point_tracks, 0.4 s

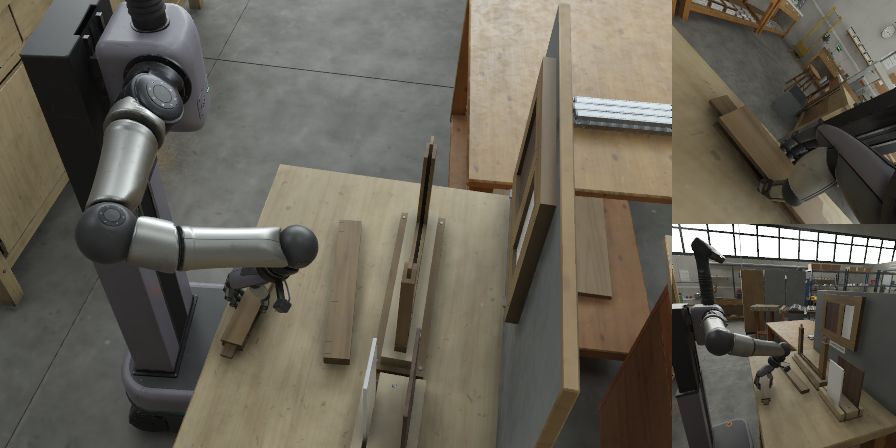R -159 147 1287, 1 67 74, -97 -18 17, 32, tips 14 13 104, 18 58 105, 3 58 105, -10 58 103. Base. Camera 1969, -1 -67 -74
0: (240.4, 262.1, 1.198)
1: (261.2, 306.8, 1.282)
2: (233.9, 301.1, 1.291)
3: (0.014, 0.013, 0.104)
4: (0.018, 0.058, 0.105)
5: (0.003, 0.058, 0.105)
6: (-0.010, 0.058, 0.103)
base: (0.000, 0.000, 0.000)

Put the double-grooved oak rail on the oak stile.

0: (240.2, 260.8, 1.195)
1: (257.1, 304.8, 1.281)
2: (237.5, 300.8, 1.287)
3: (0.014, 0.031, 0.101)
4: (0.017, 0.047, 0.102)
5: (0.003, 0.052, 0.103)
6: (-0.010, 0.053, 0.102)
